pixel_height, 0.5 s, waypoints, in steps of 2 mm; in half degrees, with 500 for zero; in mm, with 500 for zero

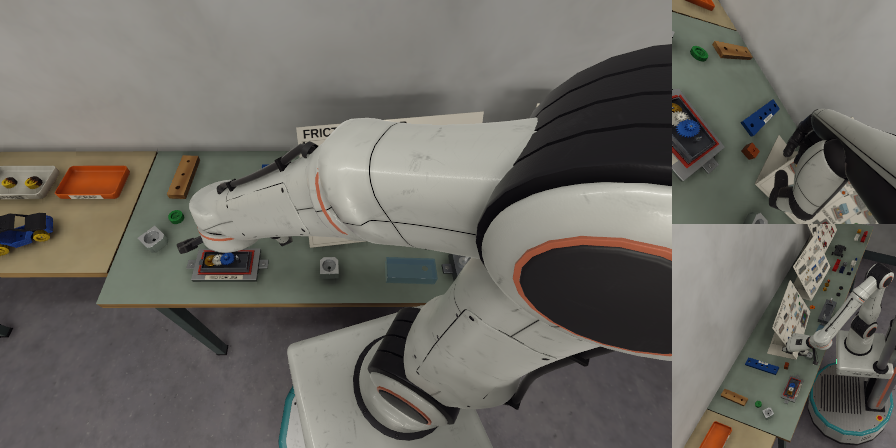R -110 614 411, 31 95 10, -19 -4 98, 14, tips 24 42 155, 25 91 156, 9 62 105, -14 57 94, -31 55 85. Camera 1523, 0 83 55, 100 0 0

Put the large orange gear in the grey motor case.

R329217459511566501499t500499500i500500500m500500500r500500500l500500500
